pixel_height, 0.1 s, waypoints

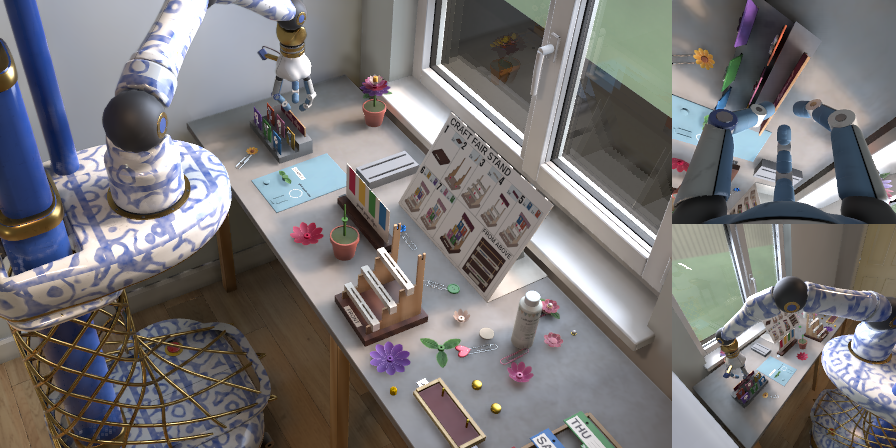R -99 1222 1744, 1 100 0, 88 -1 48, 26, tips 0 -21 147, 18 10 147, -18 11 147. Base. Camera 1320, 0 69 73, 100 0 0

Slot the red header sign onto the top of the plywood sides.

R294103097500500500501t500501499i500500500m500500500 B501500500
